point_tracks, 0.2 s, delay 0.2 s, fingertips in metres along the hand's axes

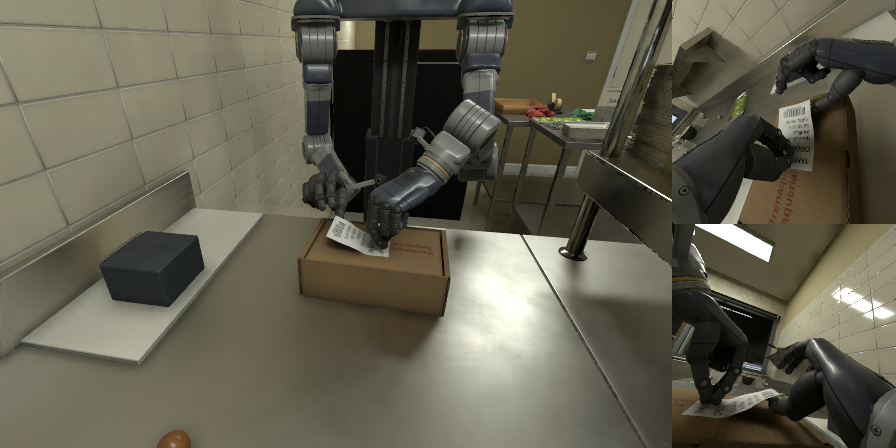R -7 -18 632, 0 71 -71, -33 -67 -67, 42, tips 15 17 125, 24 74 125, 6 74 125, -10 41 66, -21 39 59. L 84 27 617, -13 90 41, 92 -5 39, 0, tips 16 -45 123, 24 -54 125, 5 -49 124, -10 -41 60, -22 -40 55. Base. Camera 404, 0 -89 -46
0: (331.7, 173.2, 0.717)
1: (336.8, 224.2, 0.653)
2: (325.2, 201.0, 0.612)
3 thumb: (0.015, 0.017, 0.125)
4 index: (0.024, 0.074, 0.125)
5 middle: (0.006, 0.074, 0.125)
6 ring: (-0.010, 0.041, 0.066)
7 little: (-0.021, 0.039, 0.059)
10: (395.7, 173.8, 0.567)
11: (387.0, 238.0, 0.621)
12: (377.4, 238.7, 0.613)
13 thumb: (0.016, -0.045, 0.123)
14 index: (0.024, -0.054, 0.125)
15 middle: (0.005, -0.049, 0.124)
16 ring: (-0.010, -0.041, 0.060)
17 little: (-0.022, -0.040, 0.055)
base: (0.000, 0.000, 0.000)

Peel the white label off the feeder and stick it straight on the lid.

3 thumb: (0.014, 0.017, 0.124)
10: (396.2, 175.8, 0.570)
11: (387.6, 239.5, 0.623)
12: (377.9, 240.2, 0.615)
13 thumb: (0.020, -0.077, 0.105)
14 index: (0.020, -0.036, 0.117)
15 middle: (0.004, -0.034, 0.115)
16 ring: (-0.010, -0.042, 0.058)
17 little: (-0.022, -0.041, 0.053)
